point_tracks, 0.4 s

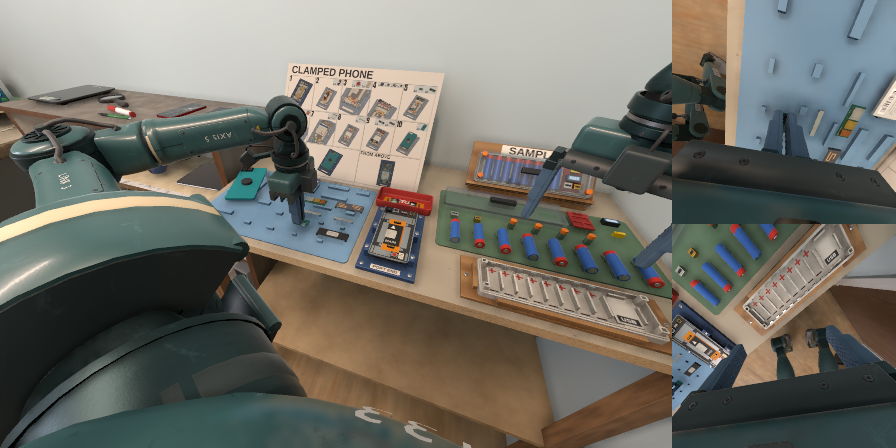R 309 7 324, 0 77 64, 67 48 -57, 110. L -83 -18 570, 1 76 65, 33 -61 72, 6. Base. Head 48 40. Camera 389, 0 -77 -64
0: (659.4, 133.5, 0.247)
1: (525.7, 205.4, 0.361)
2: (653.2, 257.1, 0.287)
10: (290.9, 165.4, 0.492)
11: (299.7, 211.6, 0.579)
12: (294.6, 218.5, 0.561)
base: (0.000, 0.000, 0.000)
head: (0.839, 0.699)

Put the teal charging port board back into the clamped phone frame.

0: (659.5, 133.5, 0.247)
1: (525.8, 205.4, 0.362)
2: (653.3, 257.1, 0.288)
10: (324.9, 159.2, 0.444)
11: (328.4, 211.4, 0.529)
12: (324.9, 217.3, 0.514)
